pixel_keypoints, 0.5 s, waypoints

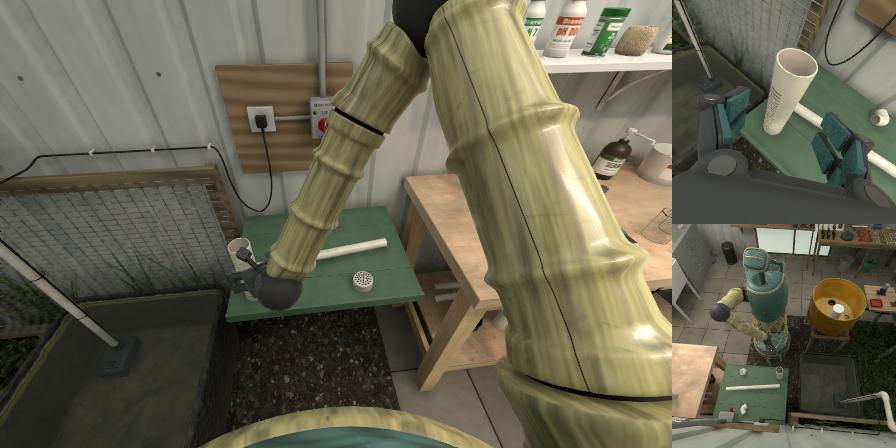R -219 121 708, -48 1 87, 80 -39 45, 90. Base. Head -9 41. Camera 1496, 0 -75 -66

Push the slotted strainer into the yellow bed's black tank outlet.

R435616611405616598440587592 B500500500 E500500
